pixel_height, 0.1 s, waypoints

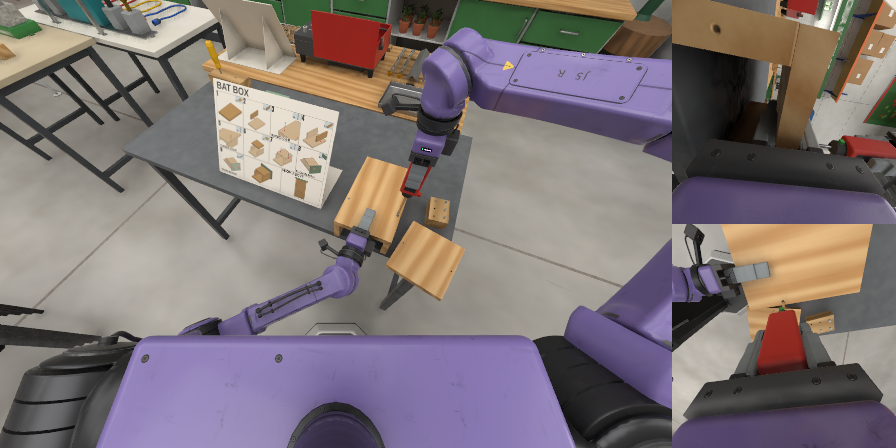R 178 377 344, 4 100 -2, 38 0 92, 46. L 97 557 346, 41 0 91, 0 -100 0, 22. Base. Head 0 60. Camera 636, 0 87 50, 100 0 0

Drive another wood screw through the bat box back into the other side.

R414177246500501501490 L368215079502500498478 B500500500 E500496
